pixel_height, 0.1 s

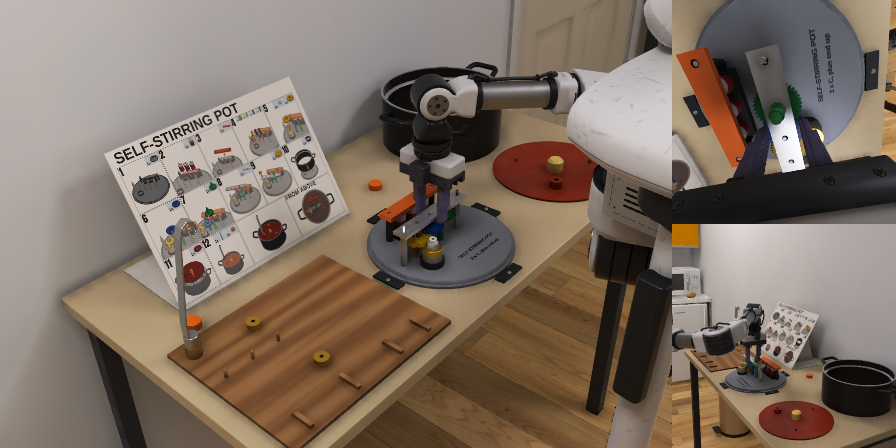R 132 746 1178, 0 100 -1, 73 -1 -69, 38. Base. Camera 835, -3 54 84, 100 6 0

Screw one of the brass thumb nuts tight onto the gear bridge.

R426207104500498500500 B500500500
